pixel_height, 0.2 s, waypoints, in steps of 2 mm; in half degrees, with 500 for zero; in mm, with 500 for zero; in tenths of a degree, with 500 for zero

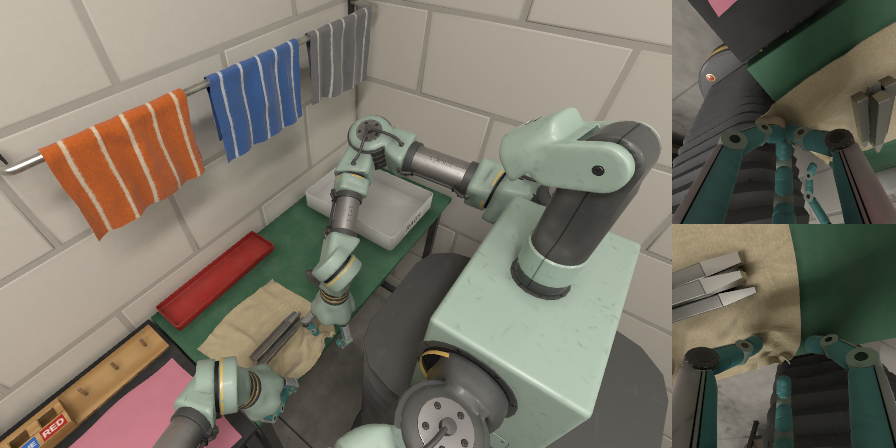R -34 784 413, -9 100 -1, 99 9 11, 54, tips 0 -35 147, 30 17 146, -30 17 147. L -131 776 266, 27 93 26, -77 4 64, 0, tips 0 9 144, 5 -3 142, -5 -3 141. Base. Camera 1625, -2 72 70, 100 3 0

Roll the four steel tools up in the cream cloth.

R330329419500500500501t500500500i500501501m500500500 L282393425500500500527t500477483i473515475m526515475 B500500500
